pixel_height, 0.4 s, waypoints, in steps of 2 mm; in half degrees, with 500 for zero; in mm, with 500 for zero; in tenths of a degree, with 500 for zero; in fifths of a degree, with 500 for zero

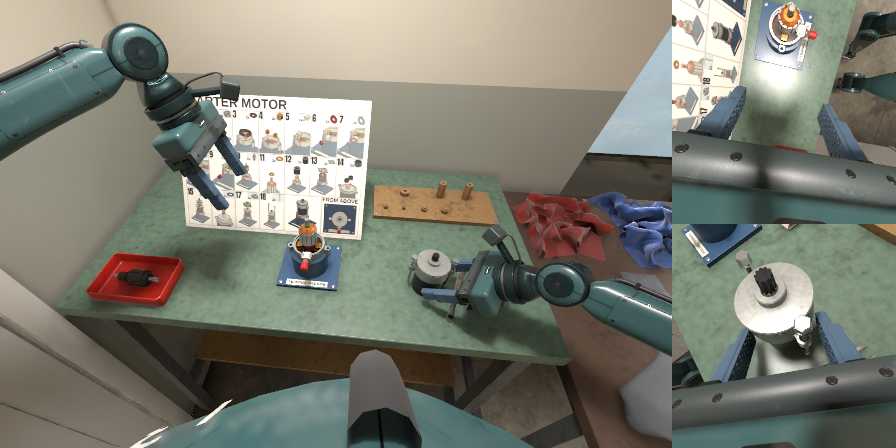R 196 511 346, -64 62 45, 57 0 82, 67. L -177 326 409, 34 94 -4, -11 0 -99, 80. Base. Head 6 46. Camera 1398, 0 72 70, 100 0 0

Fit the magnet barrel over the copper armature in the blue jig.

R427279437500500500499 L228183536 E500499
